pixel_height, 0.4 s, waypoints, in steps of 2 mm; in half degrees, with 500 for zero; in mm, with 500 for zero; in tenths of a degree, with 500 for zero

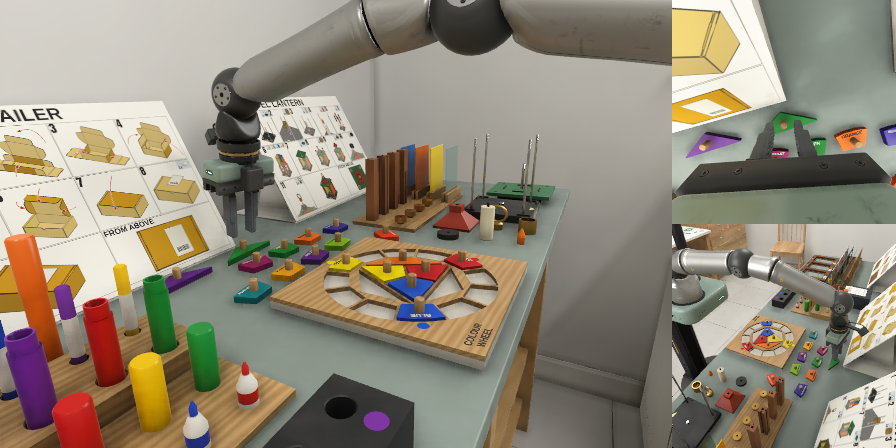R -173 210 694, -9 99 8, 68 0 73, 28. Base. Camera 1040, -1 29 96, 100 3 0

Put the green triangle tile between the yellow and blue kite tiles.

R242239403500500500500 B500500500
